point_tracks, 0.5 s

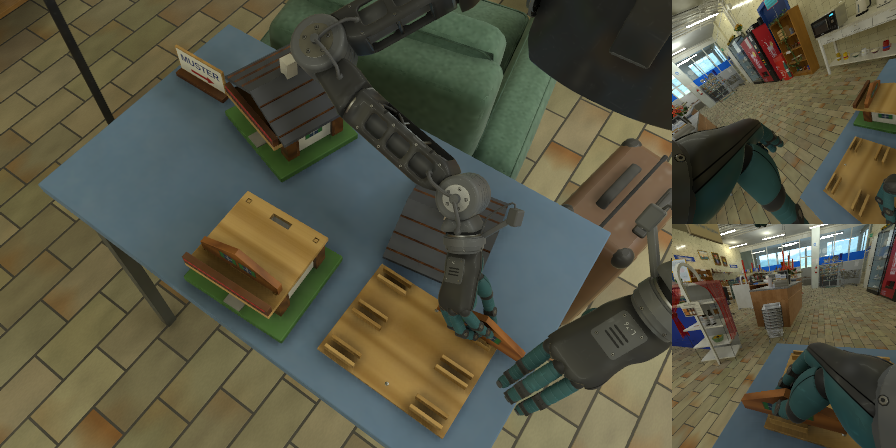R 248 169 945, 51 71 49, -59 70 -41, 9, tips 16 33 125, 22 56 127, 3 58 125, -13 57 123. L 245 159 663, -9 47 88, 88 -38 29, 96, tips 15 12 123, 21 -106 124, 4 -106 125, -13 -107 122. Base. Camera 960, 1 -50 -87
0: (456.1, 277.0, 0.887)
1: (489.8, 318.8, 0.951)
2: (481.5, 332.2, 0.939)
3: (0.016, 0.033, 0.125)
4: (0.022, 0.056, 0.127)
5: (0.003, 0.058, 0.125)
6: (-0.013, 0.057, 0.123)
10: (598.5, 328.4, 0.557)
11: (585.2, 338.8, 0.680)
12: (508.0, 384.4, 0.646)
13: (0.015, 0.012, 0.123)
14: (0.021, -0.106, 0.124)
15: (0.004, -0.106, 0.125)
16: (-0.013, -0.107, 0.122)
base: (0.000, 0.000, 0.000)

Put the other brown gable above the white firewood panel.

0: (428.3, 245.0, 0.846)
1: (465.6, 292.6, 0.907)
2: (459.4, 302.3, 0.899)
3: (0.016, 0.042, 0.123)
4: (0.021, 0.050, 0.125)
5: (0.004, 0.057, 0.125)
6: (-0.012, 0.053, 0.121)
10: (598.4, 328.2, 0.557)
11: (585.2, 338.7, 0.680)
12: (507.9, 384.3, 0.646)
